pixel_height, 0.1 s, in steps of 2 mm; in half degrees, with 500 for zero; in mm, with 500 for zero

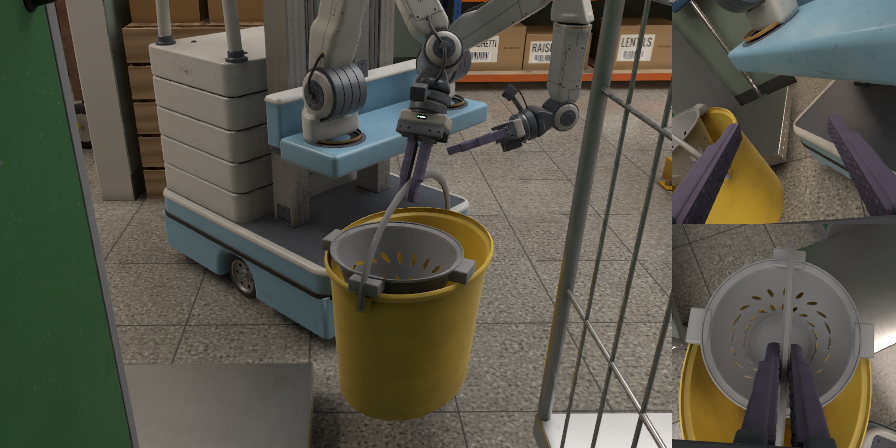R 115 427 986, -25 85 -46, -88 0 48, 8. L 265 473 1343, -94 24 -23, -12 41 91, 80. Camera 925, 0 44 90, 100 1 0

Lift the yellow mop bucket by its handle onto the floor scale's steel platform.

R369201251499509501492 L458147226
